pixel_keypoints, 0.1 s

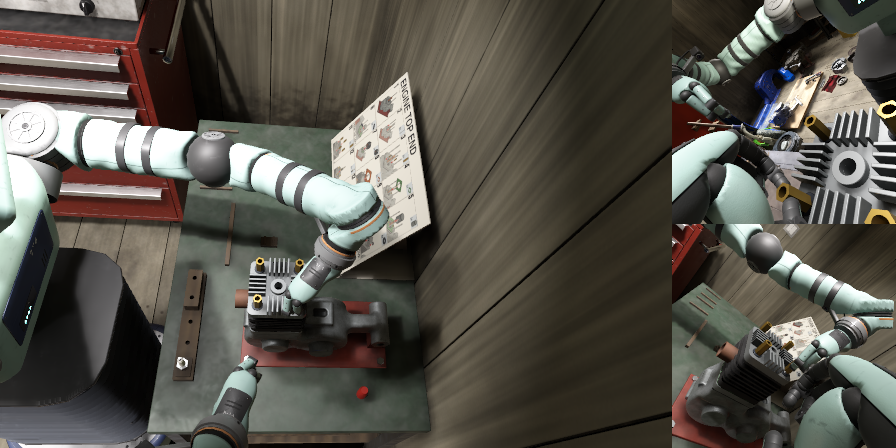R -133 240 678, -6 33 94, 37 -87 33, 14, tips 14 20 91, 14 58 92, 6 36 62. L -61 133 793, -16 55 82, 57 -63 53, 3, tips 15 -27 90, 15 -48 93, 6 -37 53. Base. Camera 1797, 13 -51 -85

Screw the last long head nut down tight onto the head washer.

R395747501402763502412733500t500500500i500500500m500500500 L471565502465609501460623503t499501500i501500500m500500500 B500500500
